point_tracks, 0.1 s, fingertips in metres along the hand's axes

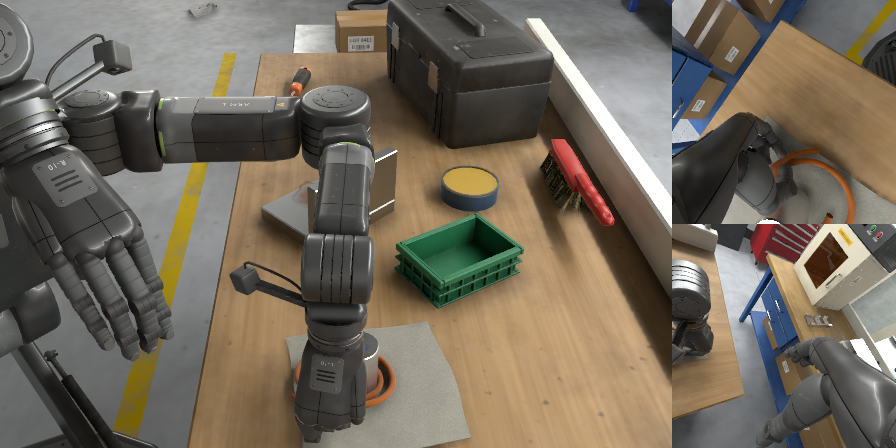R -188 64 607, 0 81 58, 73 40 -56, 96, tips 15 -12 123, 21 106 124, 4 106 125, -13 107 122, -28 104 102. L -11 219 848, 12 42 90, 21 -90 39, 3, tips 18 -33 107, 19 -57 108, 6 -45 64, -10 -42 58, -22 -41 52. Camera 1503, 0 -81 -58
0: (88.8, 178.3, 0.537)
1: (81.3, 267.5, 0.639)
2: (156.6, 329.0, 0.575)
3 thumb: (0.015, -0.012, 0.123)
4 index: (0.021, 0.106, 0.124)
5 middle: (0.004, 0.106, 0.125)
6 ring: (-0.013, 0.107, 0.122)
7 little: (-0.028, 0.104, 0.102)
10: (310.7, 382.8, 0.740)
11: (327.6, 395.2, 0.852)
12: (323.6, 413.9, 0.843)
13 thumb: (0.018, -0.033, 0.107)
14 index: (0.019, -0.057, 0.108)
15 middle: (0.006, -0.045, 0.064)
16 ring: (-0.010, -0.042, 0.058)
17 little: (-0.022, -0.041, 0.052)

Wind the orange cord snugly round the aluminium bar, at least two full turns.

0: (88.7, 178.2, 0.537)
1: (81.4, 267.5, 0.639)
2: (156.8, 328.7, 0.575)
10: (309.9, 384.7, 0.737)
11: (326.7, 398.1, 0.849)
12: (323.2, 414.7, 0.841)
13 thumb: (0.018, -0.034, 0.106)
14 index: (0.019, -0.057, 0.107)
15 middle: (0.006, -0.045, 0.066)
16 ring: (-0.011, -0.042, 0.059)
17 little: (-0.021, -0.040, 0.054)
